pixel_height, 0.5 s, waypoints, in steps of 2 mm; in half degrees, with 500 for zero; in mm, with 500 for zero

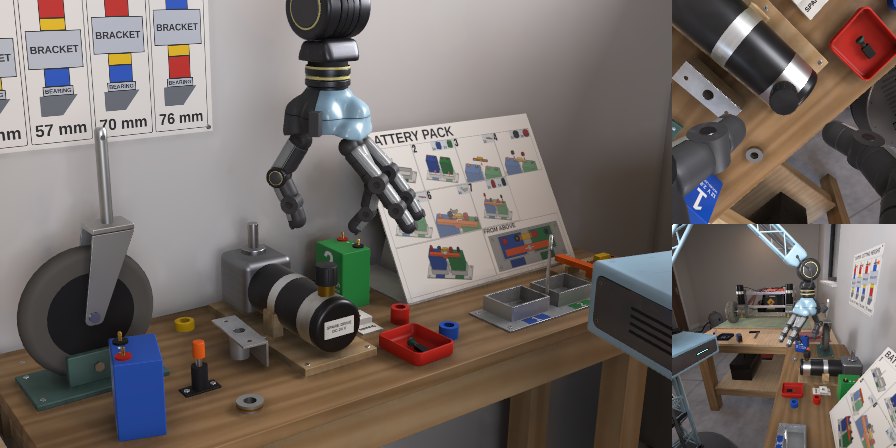R -11 316 1114, 0 100 0, 97 1 -26, 60, tips 0 -42 176, 30 119 162, 0 41 178, -30 119 162. Camera 1286, 0 28 96, 100 -1 0

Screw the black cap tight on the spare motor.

R326198497500500500510t500494500i500506495m500505500r500506495
